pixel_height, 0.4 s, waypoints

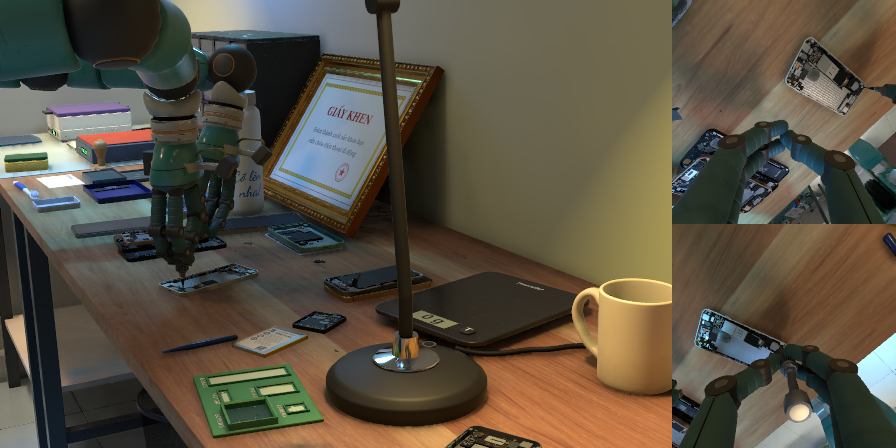R -208 329 1168, 0 100 0, -32 0 -95, 3, tips 0 -10 145, 12 8 146, -12 12 145. L -202 335 1324, -20 95 -24, -33 -29 -90, 0, tips 0 4 145, 12 -4 147, -12 -5 146. Base. Camera 391, -1 25 97, 100 2 0

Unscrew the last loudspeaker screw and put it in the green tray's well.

R182251062500500500497t500519490i500490496m500480490 L204225056t500499499i500501499m500501500 B501500500
